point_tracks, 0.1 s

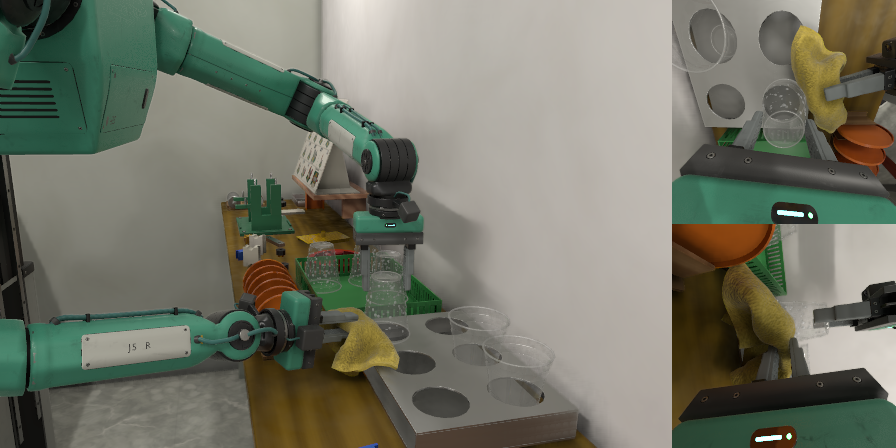R 20 165 878, 82 4 57, 14 -98 -14, 16. L 86 100 915, 0 97 23, -100 2 -7, 59. Base. Camera 452, 0 -97 -23
0: (283.2, 329.7, 0.809)
1: (345.8, 334.5, 0.880)
2: (348.9, 313.4, 0.875)
10: (387.1, 212.9, 0.888)
11: (362.3, 282.2, 0.913)
12: (408.3, 281.2, 0.918)
base: (0.000, 0.000, 0.000)

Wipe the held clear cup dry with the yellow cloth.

0: (284.7, 328.6, 0.811)
1: (347.3, 331.8, 0.882)
2: (349.9, 314.6, 0.878)
10: (386.9, 212.9, 0.887)
11: (362.8, 282.2, 0.912)
12: (407.5, 281.1, 0.918)
